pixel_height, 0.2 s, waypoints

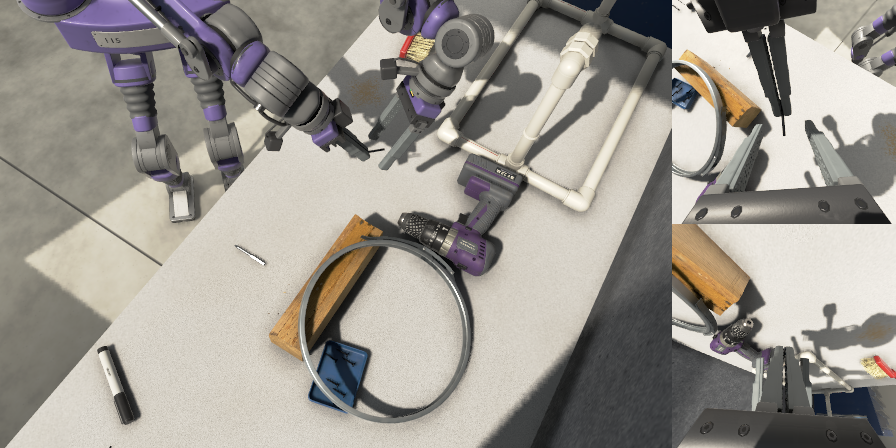R 68 789 538, 57 82 9, -21 4 98, 3. L 101 788 546, -44 87 -21, -21 12 97, 60. Camera 927, 2 89 45, 100 -3 0

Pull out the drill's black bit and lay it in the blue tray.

R361151138500500500497 L380147138500500500460
